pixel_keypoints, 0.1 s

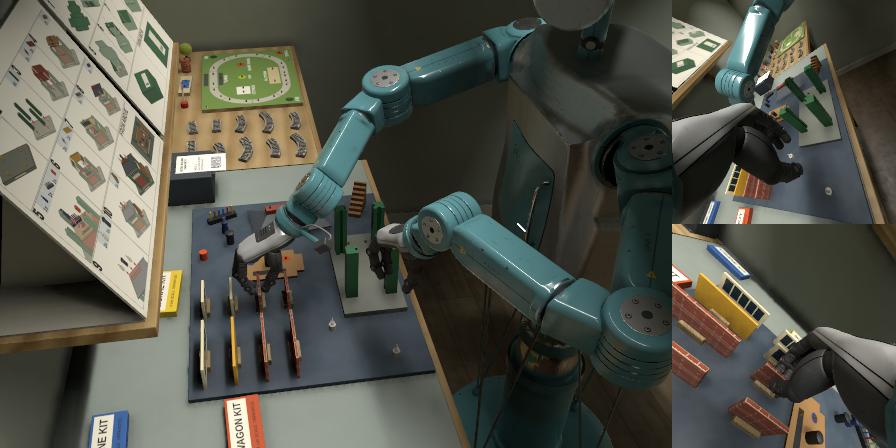R -146 116 1286, -7 81 58, -99 3 -16, 9, tips 16 34 124, 21 58 125, 5 57 125. L 100 89 1143, -2 78 63, 62 50 -60, 35, tips 15 -22 124, 21 -72 125, 4 -72 125. Base. Camera 915, -1 -80 -60

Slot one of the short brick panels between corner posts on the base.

R422515500428591500416592500t499502500i500496500m500496500 L565494500571593499547564501t500500500i500500500m500500500 B500500500
